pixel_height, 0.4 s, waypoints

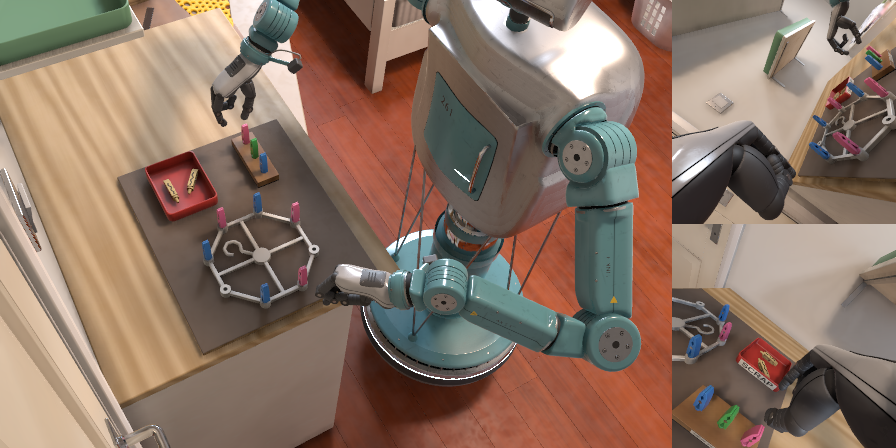R -149 1116 1021, 0 99 -12, -88 -6 -48, 18, tips 15 24 124, 15 70 125, 6 43 74. L 50 1113 596, -49 87 -3, 85 47 -23, 0, tips 21 -44 80, 17 -48 124, 6 -44 74. Base. Camera 1245, 5 82 56, 100 -6 0

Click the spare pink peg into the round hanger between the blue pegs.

R243116110510501505501t500500500i500501500m500500500 L327301131t500500500i500500500m500500501
